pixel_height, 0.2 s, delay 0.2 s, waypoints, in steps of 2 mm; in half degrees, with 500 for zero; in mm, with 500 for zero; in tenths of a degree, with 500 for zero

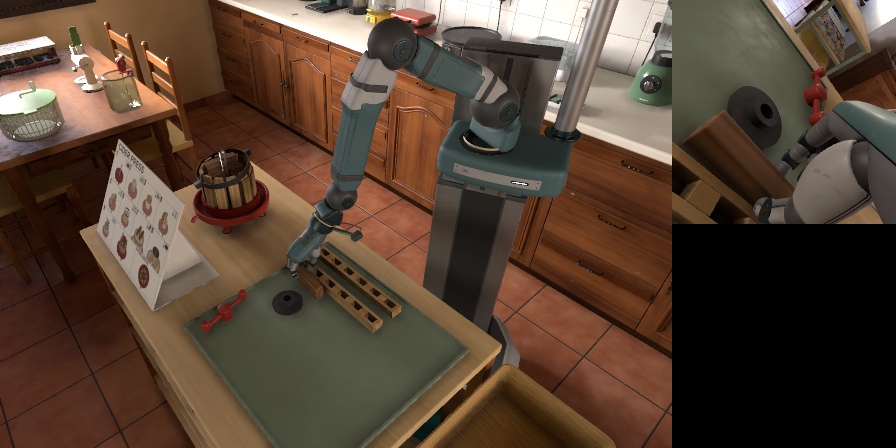R -104 848 855, -10 98 15, -81 0 -58, 12, tips 16 28 124, 16 66 125, 6 43 75. Base. Camera 1715, -1 63 78, 100 2 0

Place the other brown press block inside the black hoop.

R302270433499501500488t501516496i502484496m500500495 B500500500
